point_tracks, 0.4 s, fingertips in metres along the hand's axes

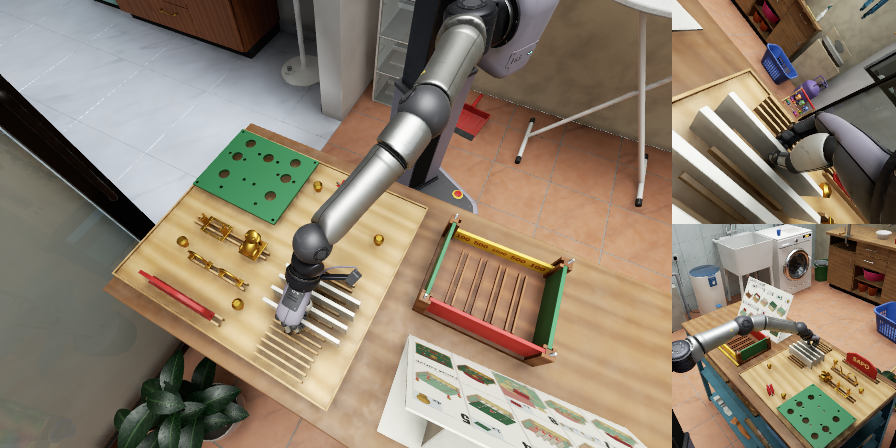R -72 198 690, 3 48 88, -50 77 -41, 3, tips 13 32 105, 20 48 105, 6 48 106, -9 34 52. Base. Camera 748, -3 -48 -88
0: (291.5, 303.4, 0.585)
1: (302.9, 314.5, 0.694)
2: (296.8, 324.4, 0.685)
3 thumb: (0.013, 0.032, 0.105)
4 index: (0.020, 0.048, 0.105)
5 middle: (0.006, 0.048, 0.106)
6 ring: (-0.009, 0.034, 0.052)
base: (0.000, 0.000, 0.000)

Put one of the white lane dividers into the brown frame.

0: (290.8, 291.3, 0.526)
1: (302.9, 306.1, 0.635)
2: (297.5, 315.5, 0.627)
3 thumb: (0.015, 0.051, 0.097)
4 index: (0.018, 0.039, 0.102)
5 middle: (0.005, 0.039, 0.102)
6 ring: (-0.009, 0.035, 0.049)
